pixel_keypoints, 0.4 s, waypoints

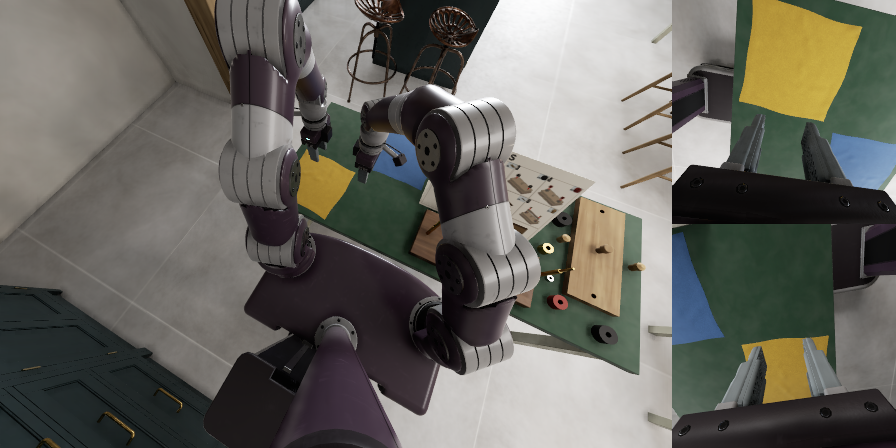R 95 -163 713, 0 37 93, -44 83 -33, 44. L -57 -238 736, 0 36 93, 44 -84 32, 44. Base. Camera 855, 0 -36 -93

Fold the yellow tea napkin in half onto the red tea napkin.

R534384499 L478349499486380499477401499 B501593500
